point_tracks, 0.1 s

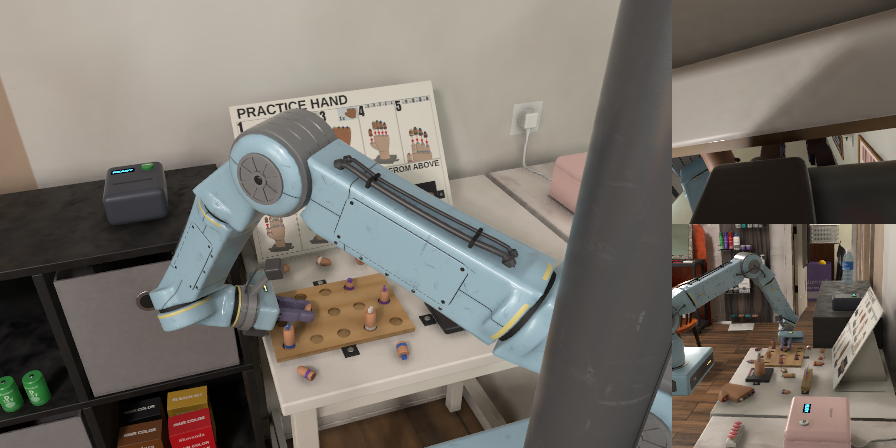R -50 145 900, 90 17 41, -28 -50 82, 16. Base. Camera 608, -3 -86 -51
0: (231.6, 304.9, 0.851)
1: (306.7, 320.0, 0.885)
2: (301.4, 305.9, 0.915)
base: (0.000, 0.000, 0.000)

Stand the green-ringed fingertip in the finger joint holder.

0: (231.6, 304.8, 0.851)
1: (307.4, 322.0, 0.881)
2: (300.7, 304.0, 0.919)
